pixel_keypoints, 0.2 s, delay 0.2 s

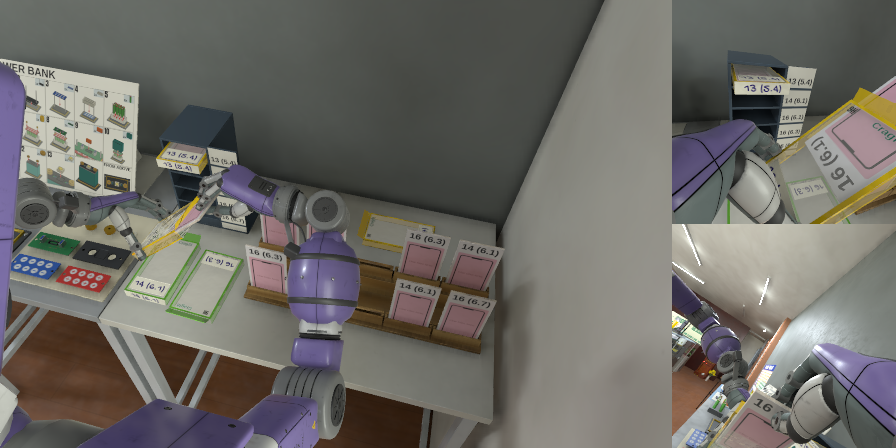R -227 -33 821, -79 25 56, -53 -72 -44, 0, tips 15 37 124, 24 52 126, 7 53 125, -10 43 56. L -363 21 941, 60 68 43, -29 68 -67, 91, tips 15 9 124, 21 -96 126, 4 -97 126, -13 -97 122. Base. Camera 857, 5 -69 -72

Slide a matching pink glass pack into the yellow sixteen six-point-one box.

R413445514370480512364470515t501509497i499494498m500496498r500500500 L273451500307539505333490495t500462503i500523501m500514500r501508501 B500500500
